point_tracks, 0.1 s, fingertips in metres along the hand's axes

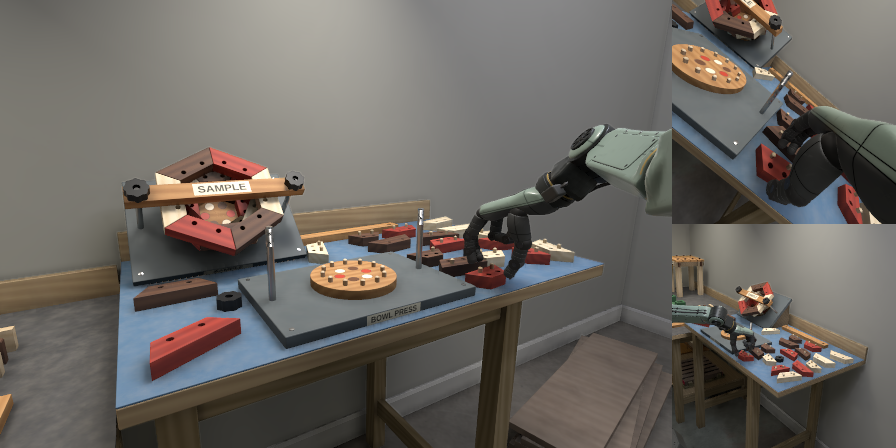R 305 74 731, -7 94 33, -56 -31 77, 55, tips 19 19 149, 31 93 150, 8 93 149, -13 48 80. Base. Camera 281, -1 -98 -22
0: (505.0, 201.7, 0.691)
1: (509.0, 268.6, 0.702)
2: (475.1, 253.7, 0.759)
3 thumb: (0.019, 0.019, 0.149)
4 index: (0.031, 0.093, 0.150)
5 middle: (0.008, 0.093, 0.149)
6 ring: (-0.013, 0.048, 0.080)
base: (0.000, 0.000, 0.000)

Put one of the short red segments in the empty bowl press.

0: (504.3, 211.3, 0.695)
1: (508.4, 277.7, 0.705)
2: (474.6, 262.2, 0.763)
6 ring: (-0.013, 0.048, 0.079)
